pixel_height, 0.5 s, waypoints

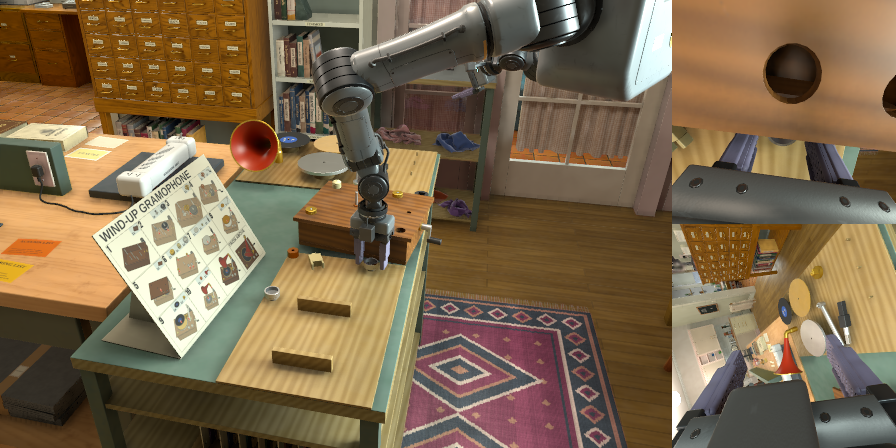R 330 453 1674, -63 47 61, 39 88 -27, 94. L 82 766 1194, 0 100 0, 92 0 -40, 52. Base. Camera 798, 0 49 87, 100 1 0

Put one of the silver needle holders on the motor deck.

R450078345500498500500 L370259033500501500449 B500500500
